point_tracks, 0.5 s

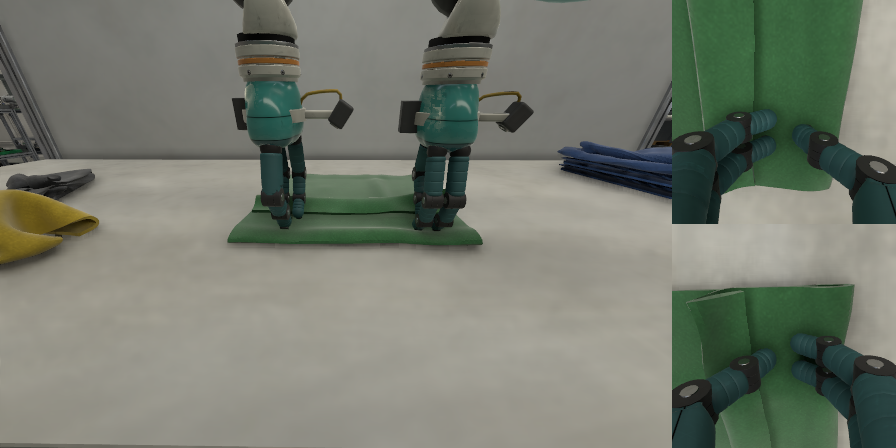R 116 -12 312, 1 87 49, -4 49 -87, 11, tips 0 -15 145, 12 13 146, -12 13 146. L -64 -16 314, 1 87 49, -5 49 -87, 12, tips 0 15 145, 12 -14 147, -12 -13 146. Base. Head 0 25. Camera 943, 0 -91 -42
0: (443.7, 112.2, 0.253)
1: (421.3, 208.4, 0.325)
2: (428.1, 219.2, 0.299)
3: (0.000, -0.015, 0.145)
4: (0.012, 0.013, 0.146)
5: (-0.012, 0.013, 0.146)
10: (273.9, 109.5, 0.256)
11: (282.9, 216.4, 0.300)
12: (288.5, 205.7, 0.328)
13: (0.000, 0.015, 0.145)
14: (0.012, -0.014, 0.147)
15: (-0.012, -0.013, 0.146)
base: (0.000, 0.000, 0.000)
head: (0.001, 0.435)

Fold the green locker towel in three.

0: (441.1, 113.6, 0.260)
1: (417.5, 204.0, 0.342)
2: (429.1, 222.7, 0.295)
3: (0.000, -0.024, 0.146)
4: (0.012, 0.028, 0.147)
5: (-0.012, 0.028, 0.147)
10: (276.4, 111.4, 0.263)
11: (283.0, 219.1, 0.299)
12: (291.5, 202.3, 0.344)
13: (0.000, 0.027, 0.145)
14: (0.012, -0.022, 0.147)
15: (-0.012, -0.022, 0.146)
head: (0.001, 0.434)
